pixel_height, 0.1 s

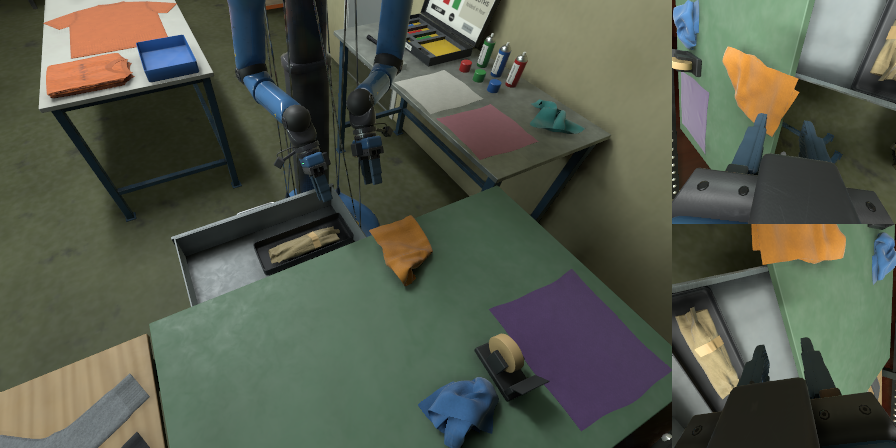R -20 731 690, 34 76 -55, 27 -64 -72, 40. L 122 725 751, 20 76 -62, -39 64 66, 40. Base. Camera 1007, 1 78 63, 100 -2 0

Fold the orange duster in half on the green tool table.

R323195276500500500500 L371180279499500499500 B500500500
